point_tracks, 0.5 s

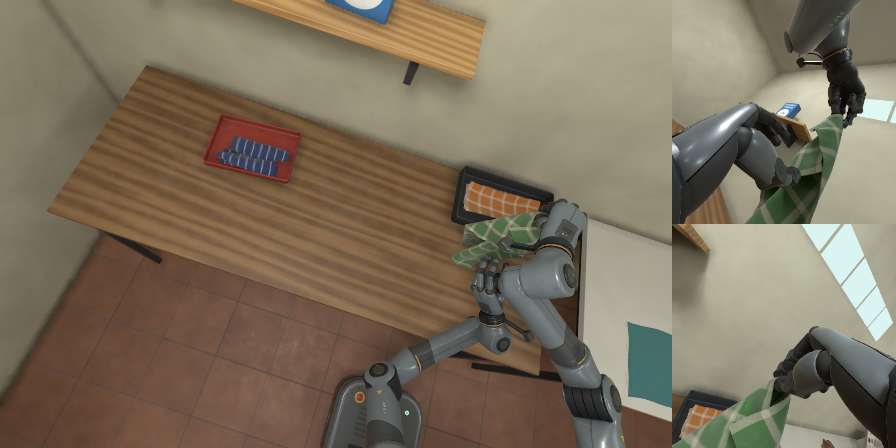R 483 -27 771, 25 -17 95, 53 -80 -29, 0, tips 16 36 125, 24 49 124, 6 48 125, -14 42 56. L 436 110 891, 32 -94 7, 80 31 52, 45, tips 17 -16 124, 26 -78 125, 6 -78 125, -13 -41 67. Base. Camera 1146, 11 -33 -94
0: (565.2, 219.9, 0.657)
1: (541.0, 214.8, 0.774)
2: (547.2, 207.8, 0.769)
3: (0.016, 0.036, 0.125)
4: (0.024, 0.049, 0.124)
5: (0.006, 0.048, 0.125)
6: (-0.014, 0.042, 0.056)
10: (485.3, 307.6, 0.883)
11: (504.7, 267.2, 0.908)
12: (491.4, 261.2, 0.874)
13: (0.017, -0.016, 0.124)
14: (0.026, -0.078, 0.125)
15: (0.006, -0.078, 0.125)
16: (-0.013, -0.041, 0.067)
base: (0.000, 0.000, 0.000)

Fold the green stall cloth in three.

0: (565.2, 219.9, 0.657)
1: (541.0, 214.8, 0.774)
2: (547.2, 207.8, 0.768)
3: (0.018, 0.052, 0.120)
4: (0.023, 0.043, 0.122)
5: (0.006, 0.043, 0.123)
6: (-0.013, 0.042, 0.056)
10: (487.9, 305.0, 0.904)
11: (503.9, 263.1, 0.922)
12: (494.8, 261.4, 0.877)
13: (0.017, -0.015, 0.124)
14: (0.027, -0.078, 0.125)
15: (0.006, -0.078, 0.124)
